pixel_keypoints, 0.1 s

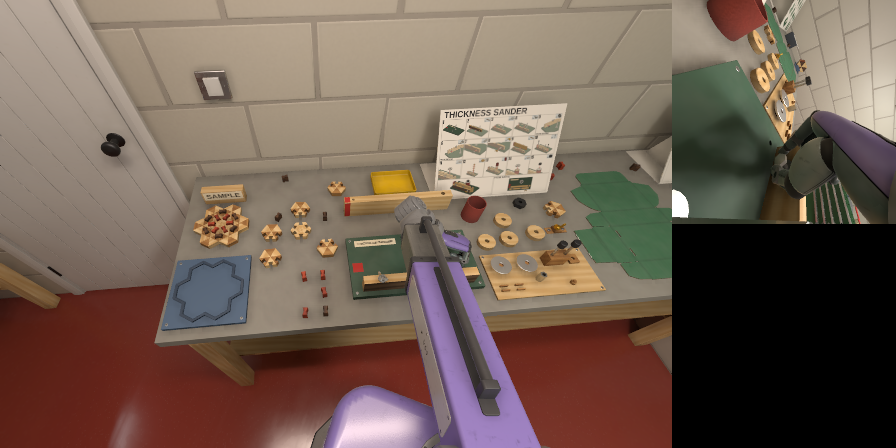R 345 120 893, 21 89 40, 98 -18 -10, 0, tips 15 33 121, 16 64 122, 7 32 72, -8 28 66, -17 30 57. Base. Camera 829, 0 -60 -80

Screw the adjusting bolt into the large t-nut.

R632502512615559495621561504t500499500i500501500m500500499r500500500l501500501 B500500500
